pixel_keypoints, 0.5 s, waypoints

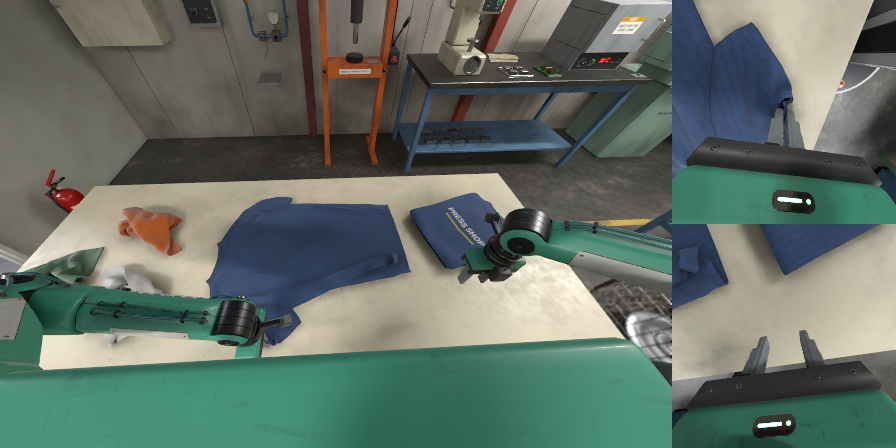R 363 144 596, 0 62 79, 100 -3 3, 45. L -201 326 616, 1 62 78, 5 78 -62, 4. Base. Head -3 52. Camera 1499, 0 -62 -78

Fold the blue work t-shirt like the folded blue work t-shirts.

R660545500 L411648492425671498425662489 B500500500 E500500
